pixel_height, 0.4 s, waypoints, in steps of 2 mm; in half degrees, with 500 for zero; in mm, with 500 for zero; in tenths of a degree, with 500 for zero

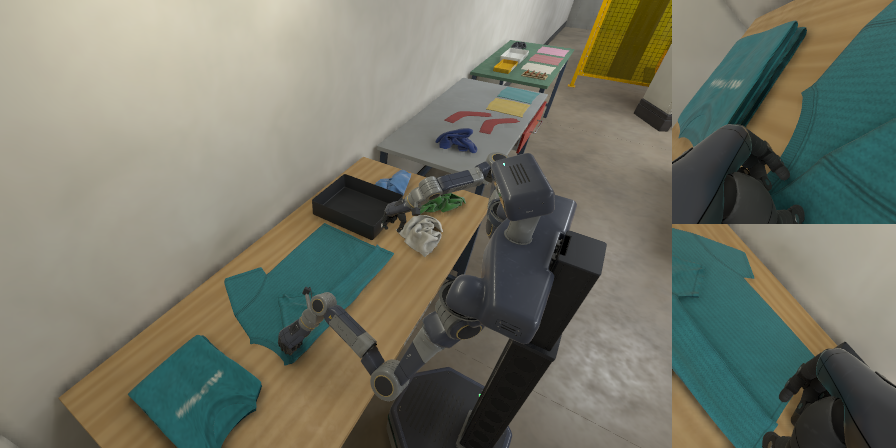R 221 963 1124, 0 100 0, -94 0 34, 20, tips 15 22 124, 15 71 125, 6 43 75, -10 40 66, -21 39 60. L -160 1169 727, -2 100 -1, 94 2 35, 16, tips 15 -25 124, 15 -69 125, 6 -43 74, -10 -40 66, -21 -39 59. Base. Camera 1987, 0 64 77, 100 0 0

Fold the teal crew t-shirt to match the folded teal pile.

R392227512t500500500i499499500m500500500r500499499l500500499 L291346409500500500487t501488497i501512497m500499499r500500499l499500499 B500500500
